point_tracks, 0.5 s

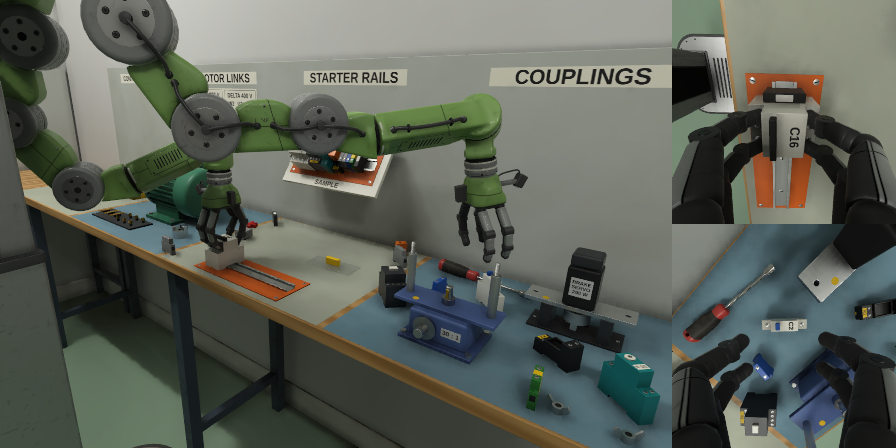R 301 43 865, 16 93 32, 16 30 -94, 73, tips 18 -44 147, 18 45 147, -18 45 147, -18 -45 147. L -284 42 1083, -1 95 30, 62 -23 75, 38, tips 19 27 145, 18 -27 145, -18 -27 145, -18 27 145. Base. Camera 439, 1 -95 -30
0: (480.8, 187.6, 0.827)
1: (472.9, 236.9, 0.909)
2: (495.3, 252.8, 0.822)
3: (0.018, -0.044, 0.147)
4: (0.018, 0.045, 0.147)
5: (-0.018, 0.045, 0.147)
6: (-0.018, -0.045, 0.147)
10: (219.7, 193.6, 1.047)
11: (232.2, 236.7, 1.105)
12: (213.6, 242.6, 1.062)
13: (0.019, 0.027, 0.145)
14: (0.018, -0.027, 0.145)
15: (-0.018, -0.027, 0.145)
16: (-0.018, 0.027, 0.145)
base: (0.000, 0.000, 0.000)

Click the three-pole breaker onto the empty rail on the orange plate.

0: (479.3, 224.3, 0.849)
1: (474.2, 271.3, 0.920)
2: (490.5, 285.5, 0.854)
3: (0.018, -0.038, 0.147)
4: (0.018, 0.039, 0.147)
5: (-0.018, 0.039, 0.147)
6: (-0.018, -0.039, 0.147)
10: (220.0, 193.5, 1.046)
11: (233.7, 236.3, 1.107)
12: (212.6, 243.0, 1.058)
13: (0.019, 0.031, 0.146)
14: (0.018, -0.031, 0.146)
15: (-0.018, -0.030, 0.146)
16: (-0.018, 0.030, 0.146)
